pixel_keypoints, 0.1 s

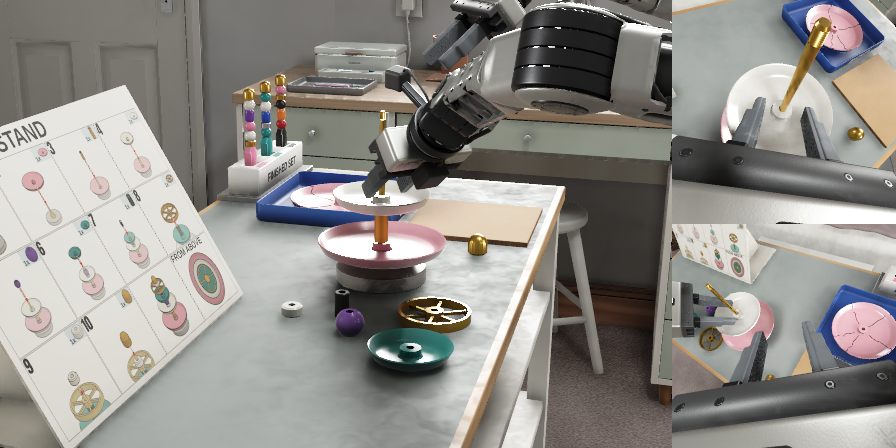R 148 -238 1489, -71 70 -8, -37 -27 89, 42. L 67 -51 1349, -37 41 83, 87 -15 47, 42. Base. Camera 484, 0 -96 -30

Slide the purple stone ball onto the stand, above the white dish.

R661164500 L601356468580421473530434465 B500500500
